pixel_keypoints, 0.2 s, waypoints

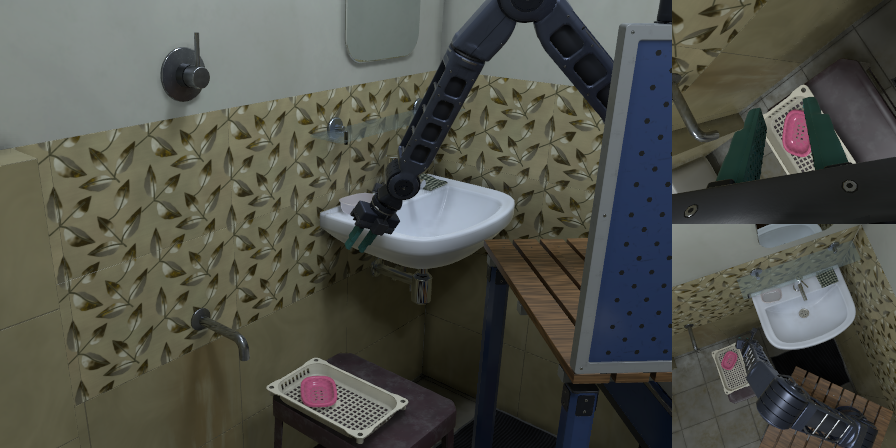R 51 54 1770, -49 73 48, 83 21 52, 32. Camera 1501, 1 -94 -35

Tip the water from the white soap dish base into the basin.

R543441524515489532531489532
